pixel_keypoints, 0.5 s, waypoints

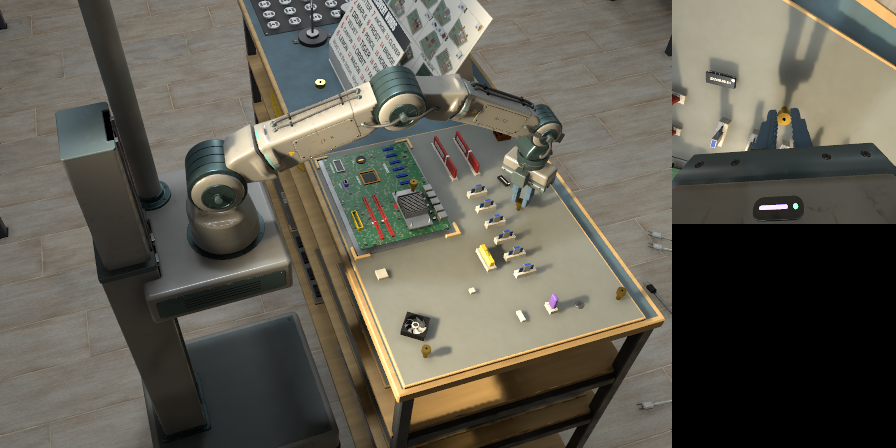R 433 -59 1661, 1 66 75, 74 50 -45, 16. Base. Camera 1257, -1 -66 -75

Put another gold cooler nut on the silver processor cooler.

R693394488677447488688456491 B500500500
